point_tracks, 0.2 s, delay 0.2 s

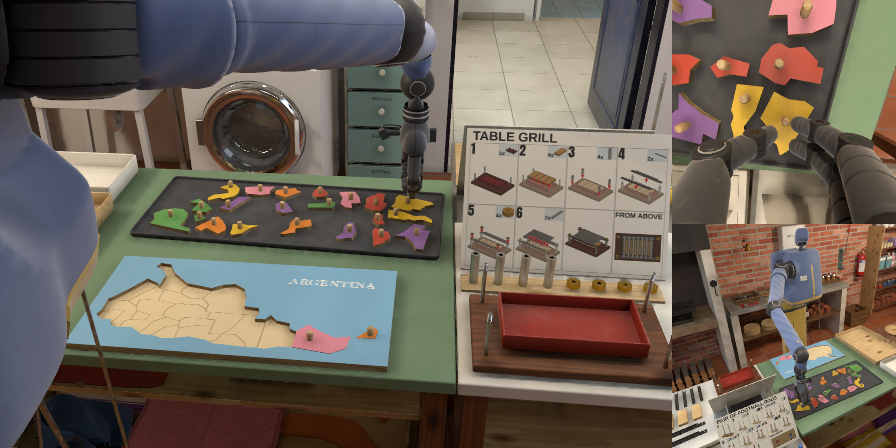R 185 -92 1754, 1 85 53, 7 -53 84, 14, tips 0 -19 177, 15 18 179, -15 17 178. Base. Camera 1670, -2 -86 -50
0: (413.4, 140.3, 1.690)
1: (411.3, 188.6, 1.739)
2: (411.0, 181.8, 1.768)
3: (0.000, -0.019, 0.177)
4: (0.015, 0.018, 0.179)
5: (-0.015, 0.017, 0.178)
base: (0.000, 0.000, 0.000)

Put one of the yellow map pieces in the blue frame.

0: (413.3, 141.8, 1.693)
1: (411.2, 190.0, 1.742)
2: (411.0, 183.1, 1.771)
4: (0.015, 0.017, 0.179)
